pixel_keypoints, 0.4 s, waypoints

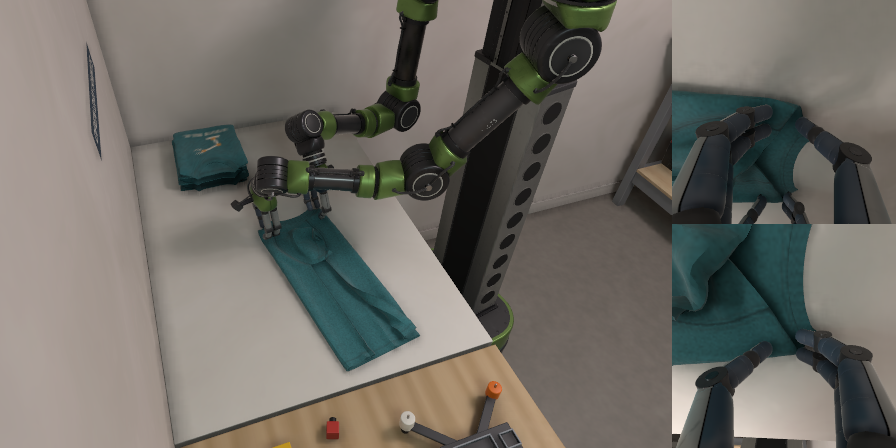R -51 -40 1438, -2 73 69, -50 -60 62, 26, tips 0 -22 146, 12 21 147, -12 21 147. L -183 10 1382, -3 72 69, -50 -61 62, 25, tips 0 21 146, 12 -21 147, -12 -21 147. Base. Camera 1791, 2 -72 -69

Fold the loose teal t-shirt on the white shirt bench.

R481426501484484503478472499t500500500i500499500m500500500 L427453502427499500433512503t500499500i500501500m500501500 B500500500
